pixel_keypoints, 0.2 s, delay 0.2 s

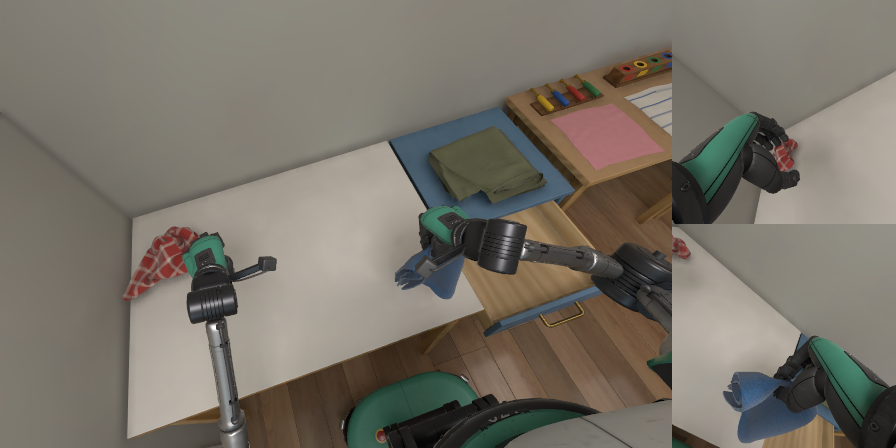R 189 43 655, 7 47 88, -36 -81 46, 4, tips 12 28 124, 21 47 124, 5 48 126, -13 48 122, -28 49 109. L -248 75 708, -9 24 97, 49 85 -17, 47, tips 15 -16 125, 21 -77 125, 4 -78 125, -13 -78 122, -28 -80 109. Base. Camera 1714, -9 -51 -86

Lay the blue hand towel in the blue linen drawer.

R604486499593535501590524497t509542480i496479489m500487492r501499500l500500500 L373535498395566499383531498t500500500i500500500m500500500r500501500l500500500 B500407500
